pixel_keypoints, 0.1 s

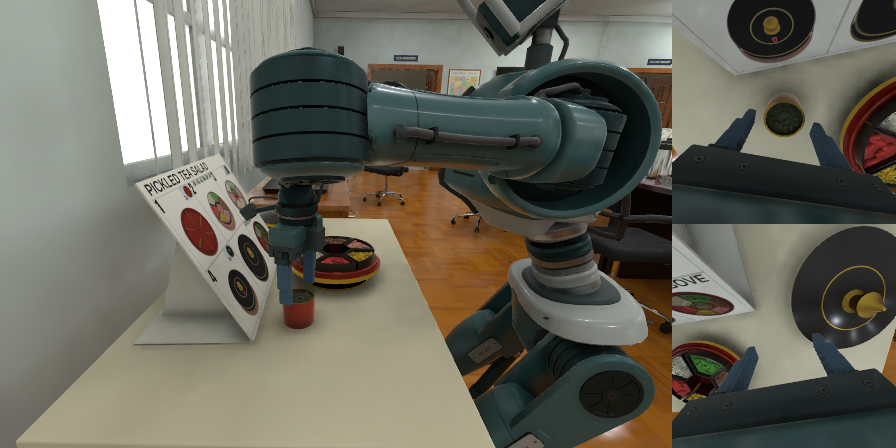R -119 -80 993, -1 96 28, -10 -28 95, 76. L -67 110 620, -2 96 29, 37 -26 89, 76. Base. Camera 359, 1 -96 -29

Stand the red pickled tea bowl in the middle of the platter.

R456392500 L462508510468593480454614538 B500500500
